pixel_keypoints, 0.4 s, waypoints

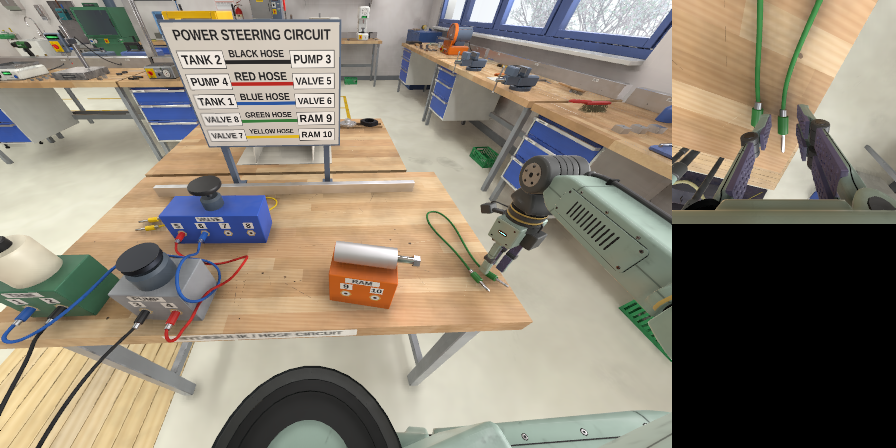R 389 100 557, 2 76 65, 92 -27 29, 32. Base. Head -16 44. Camera 500, 0 -72 -69

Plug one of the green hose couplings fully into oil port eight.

R674512523643568520659559519 B500500500
